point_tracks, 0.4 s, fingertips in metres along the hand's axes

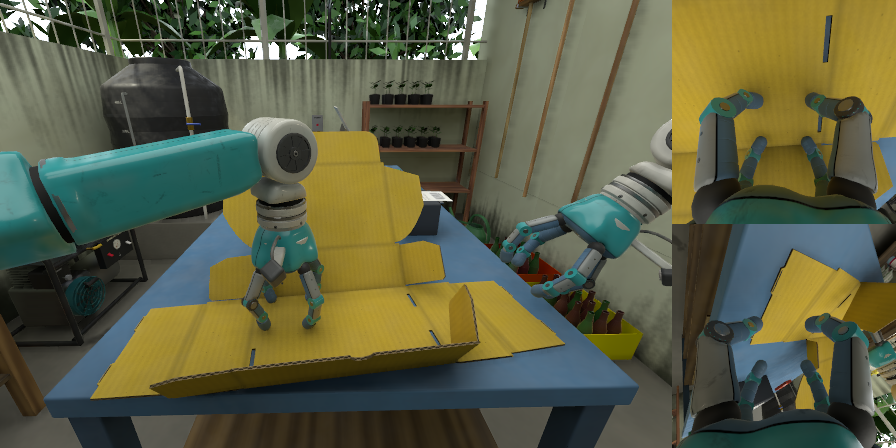R 268 68 414, -59 69 42, -77 -63 -6, 63, tips 0 -39 123, 38 0 123, 0 38 123, -39 0 123. L -65 115 414, 0 93 37, -68 27 -68, 64, tips 0 39 123, 38 0 123, 0 -39 122, -39 0 123. Base. Head 0 22. Camera 277, 0 -93 -38
0: (614.3, 211.1, 0.364)
1: (550.9, 290.8, 0.417)
2: (506.5, 253.2, 0.412)
3 thumb: (0.000, -0.039, 0.123)
4 index: (0.038, 0.000, 0.123)
5 middle: (0.000, 0.038, 0.123)
6 ring: (-0.039, 0.000, 0.123)
10: (282.2, 226.1, 0.369)
11: (262.2, 321.5, 0.385)
12: (310.0, 293.1, 0.443)
13 thumb: (0.000, 0.039, 0.123)
14 index: (0.038, 0.000, 0.123)
15 middle: (0.000, -0.039, 0.122)
16 ring: (-0.039, 0.000, 0.123)
base: (0.000, 0.000, 0.000)
head: (0.001, 0.385)

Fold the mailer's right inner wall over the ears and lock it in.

0: (603.2, 231.2, 0.373)
1: (542.5, 306.4, 0.427)
2: (499.1, 270.1, 0.421)
3 thumb: (0.000, -0.039, 0.124)
4 index: (0.039, 0.000, 0.123)
6 ring: (-0.038, 0.000, 0.123)
10: (281.1, 232.5, 0.372)
11: (260.3, 327.6, 0.386)
12: (308.3, 299.0, 0.444)
13 thumb: (0.000, 0.040, 0.123)
14 index: (0.035, 0.000, 0.122)
15 middle: (0.000, -0.039, 0.124)
16 ring: (-0.037, 0.000, 0.123)
head: (-0.002, 0.386)
